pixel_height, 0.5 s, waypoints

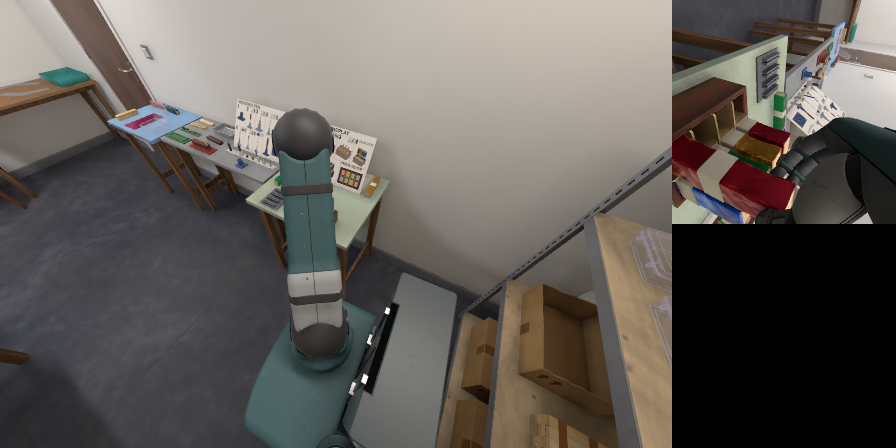R -58 657 678, 51 56 65, -82 8 57, 26, tips 15 26 124, 24 67 125, 7 67 125. Base. Head -64 50. Camera 855, 0 77 64, 100 0 0

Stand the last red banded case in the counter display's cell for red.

R321205161500499500486t500506499i500497499m499496499 B499500500
